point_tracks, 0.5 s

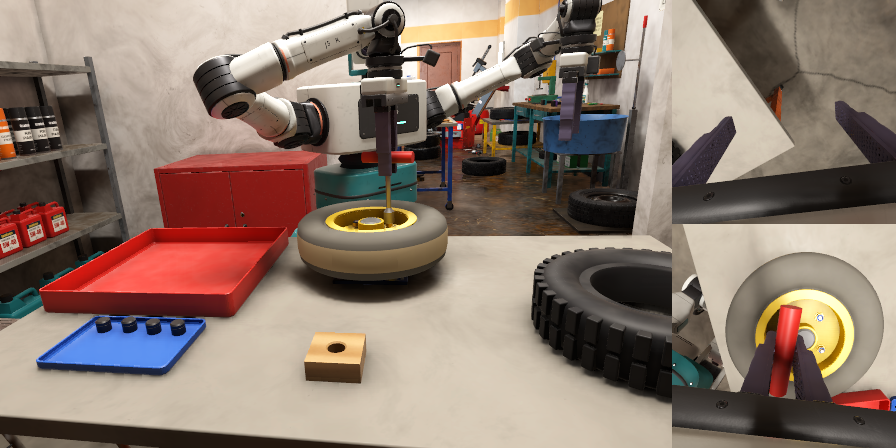R 100 -108 844, 6 96 28, -43 28 -86, 21. L 533 -211 995, 6 96 29, 55 -28 79, 128. Base. Camera 1197, -6 -96 -29
0: (384.9, 103.0, 0.810)
1: (390.1, 165.5, 0.861)
2: (383.3, 169.1, 0.826)
10: (573.6, 75.0, 0.960)
11: (572.5, 127.1, 1.054)
12: (564.2, 134.2, 0.937)
base: (0.000, 0.000, 0.000)

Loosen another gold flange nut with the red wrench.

0: (385.1, 103.1, 0.810)
1: (391.8, 167.0, 0.844)
2: (381.4, 167.5, 0.845)
10: (573.6, 75.0, 0.961)
11: (572.5, 127.1, 1.054)
12: (564.1, 134.2, 0.937)
